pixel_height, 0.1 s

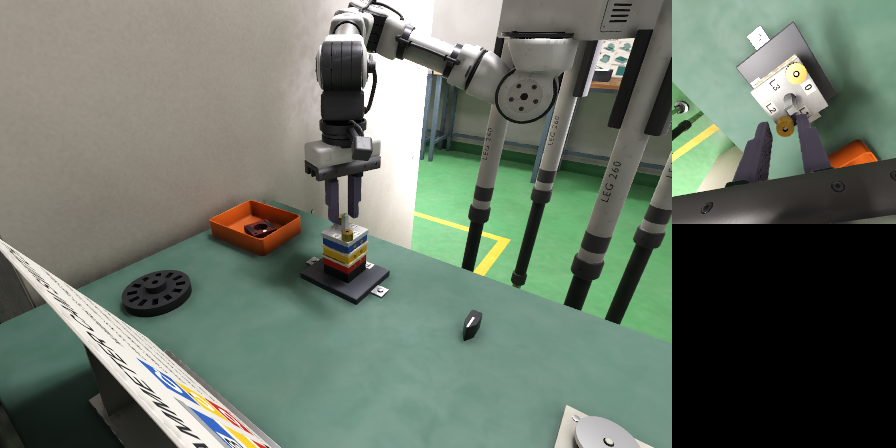R 9 278 561, 0 100 0, -87 0 -49, 27. Base. Camera 390, -1 47 88, 100 1 0

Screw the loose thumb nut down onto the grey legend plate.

R342199135500461500500 B500500500
